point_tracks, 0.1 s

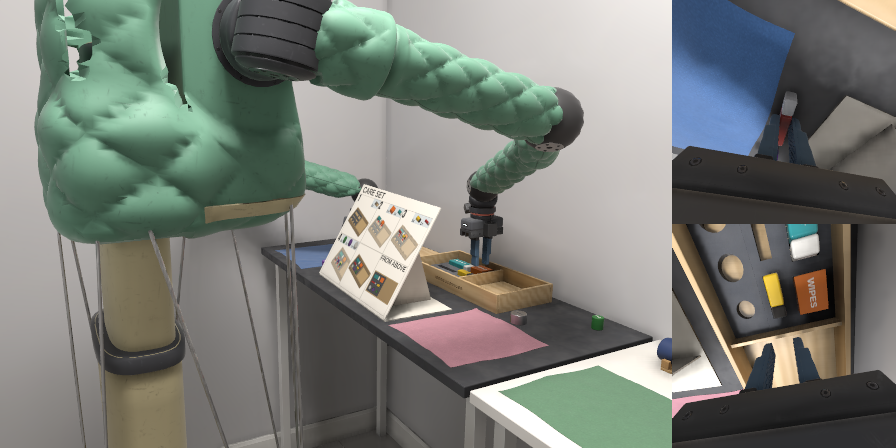R 397 101 1655, 1 98 21, 89 -10 43, 26. L 51 104 1907, -19 98 8, 55 18 -82, 13. Base. Camera 537, -1 -98 -21
0: (481.2, 216.9, 1.630)
1: (472.7, 260.7, 1.645)
2: (485.8, 258.5, 1.665)
10: (358.4, 218.8, 1.897)
11: (354.1, 257.0, 1.893)
12: (348.1, 254.7, 1.921)
base: (0.000, 0.000, 0.000)

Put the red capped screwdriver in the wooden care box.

0: (481.1, 216.8, 1.630)
1: (472.6, 260.6, 1.645)
2: (485.8, 258.4, 1.665)
10: (358.3, 218.8, 1.897)
11: (352.9, 256.6, 1.899)
12: (349.3, 255.2, 1.915)
